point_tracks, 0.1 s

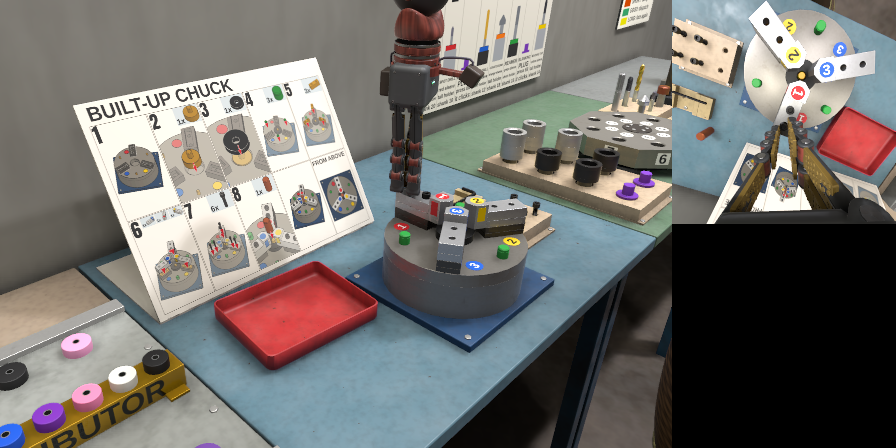R 110 -70 891, -1 88 47, -38 43 -82, 13. Camera 507, 1 -88 -47
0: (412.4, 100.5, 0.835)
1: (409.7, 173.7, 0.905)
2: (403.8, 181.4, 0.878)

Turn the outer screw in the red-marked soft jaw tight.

0: (413.6, 99.5, 0.839)
1: (414.6, 174.0, 0.903)
2: (401.1, 178.6, 0.886)
